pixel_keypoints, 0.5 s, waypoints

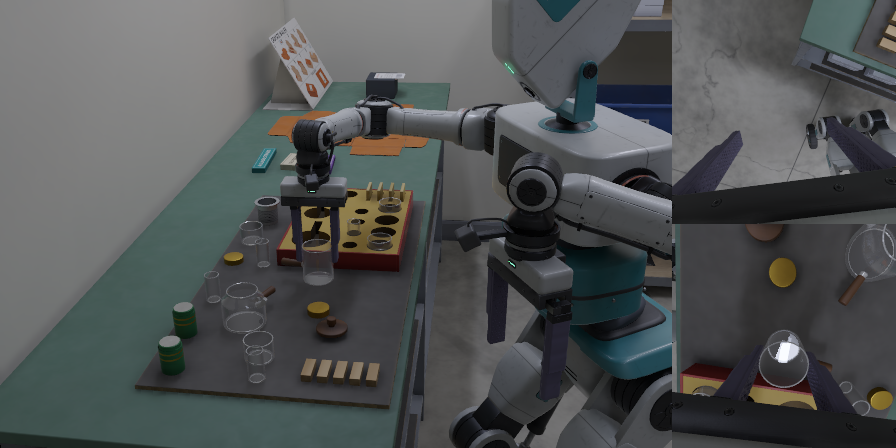R -39 64 1623, 4 91 41, -99 -3 15, 62. L 251 184 1057, 3 91 41, -31 -38 87, 128. Base. Camera 802, -3 -91 -41

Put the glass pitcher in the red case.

R477407518495491511463483522 L689585500 B500500500
